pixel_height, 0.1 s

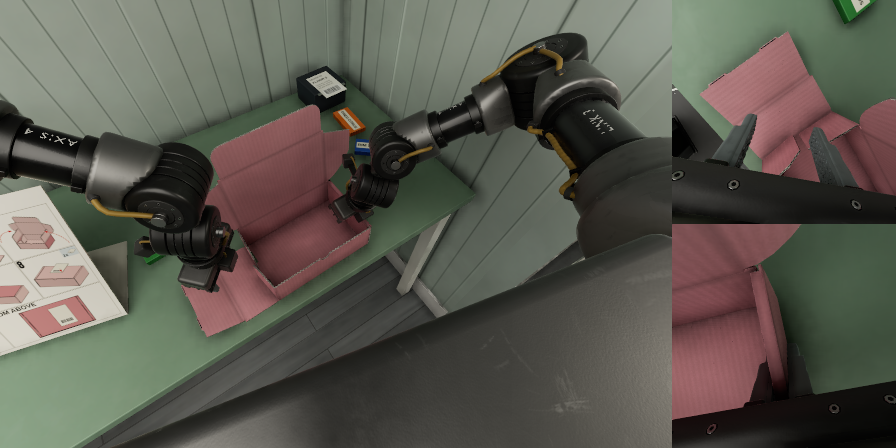R 20 658 453, -25 90 35, 82 0 57, 9. L -226 571 255, -13 98 16, 20 -13 97, 60. Base. Head -20 58. Camera 686, 0 85 53, 100 0 0

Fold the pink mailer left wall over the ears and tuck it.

R343212016503500502498 L208273116503526507500 B500500500 E501500
